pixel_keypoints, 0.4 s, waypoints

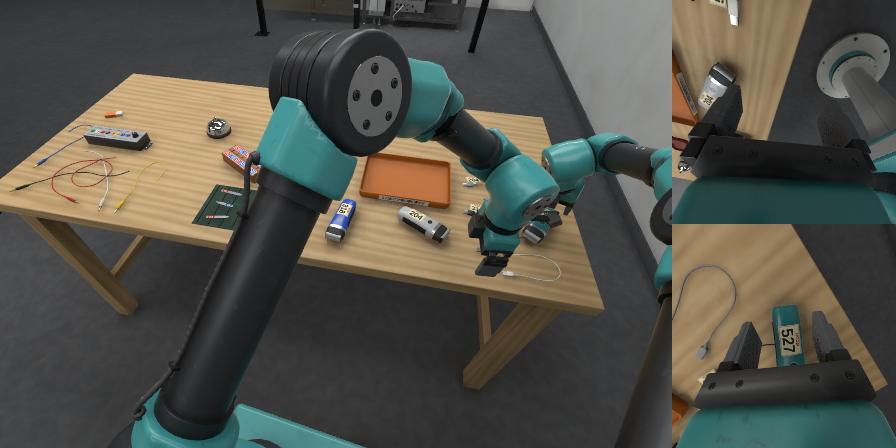R 568 -58 908, 38 40 83, 74 40 -53, 64. L 305 51 717, 2 57 82, -12 82 -56, 94. Camera 718, 0 -66 -76

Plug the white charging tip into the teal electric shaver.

R707463500694468499727487496 L667484500649572500642501500
